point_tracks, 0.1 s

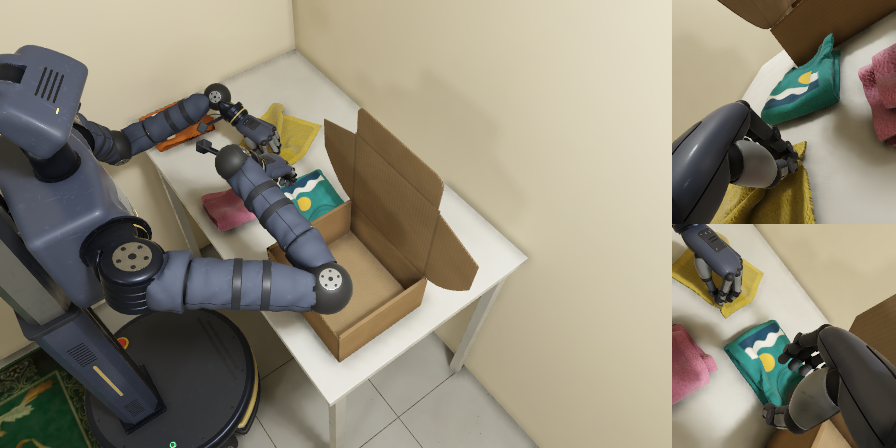R -156 -84 1271, 0 58 81, 54 -69 49, 50, tips 15 14 124, 21 79 125, 4 79 125, -12 80 122, -27 82 109. L -188 -176 1517, 30 70 65, -79 -20 58, 0, tips 16 -40 125, 21 -48 125, 4 -52 126, -13 -47 122, -28 -48 110. Base. Camera 1933, 0 -59 -81
0: (263.0, 152.0, 1.174)
1: (259.6, 197.1, 1.254)
2: (277.4, 177.5, 1.288)
3: (0.015, 0.014, 0.124)
4: (0.021, 0.079, 0.125)
5: (0.004, 0.079, 0.125)
6: (-0.012, 0.080, 0.122)
7: (-0.027, 0.082, 0.109)
10: (251.3, 125.4, 1.439)
11: (265.7, 159.9, 1.522)
12: (270.8, 160.8, 1.511)
13: (0.016, -0.040, 0.125)
14: (0.021, -0.048, 0.125)
15: (0.004, -0.052, 0.126)
16: (-0.013, -0.047, 0.122)
17: (-0.028, -0.048, 0.110)
base: (0.000, 0.000, 0.000)

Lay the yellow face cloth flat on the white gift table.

0: (263.0, 152.1, 1.174)
1: (259.5, 197.2, 1.254)
2: (277.5, 177.5, 1.289)
3: (0.015, 0.013, 0.125)
5: (0.004, 0.080, 0.125)
6: (-0.013, 0.080, 0.122)
10: (251.2, 125.3, 1.444)
11: (265.4, 159.5, 1.529)
12: (270.5, 160.4, 1.517)
13: (0.016, -0.053, 0.120)
14: (0.020, -0.043, 0.123)
15: (0.005, -0.047, 0.124)
16: (-0.013, -0.048, 0.122)
17: (-0.028, -0.049, 0.110)
